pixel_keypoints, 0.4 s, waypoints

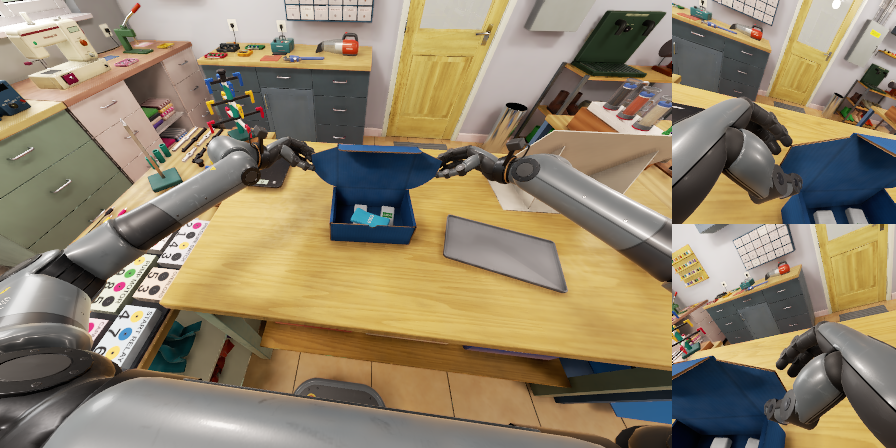R 294 -158 628, -81 19 55, 25 -74 62, 40, tips 17 18 123, 26 74 125, 6 75 125, -15 75 121. L -73 -181 645, 84 32 43, 5 76 -65, 36, tips 16 -21 123, 26 -73 125, 6 -73 125, -15 -73 121. Base. Head 7 50. Camera 563, 0 -64 -77

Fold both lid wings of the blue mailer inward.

R644391504595421510595406501t500499500i500500500r500500500 L441376496480412503480398494t500500500i500500500m500500500r500500500 B500500500
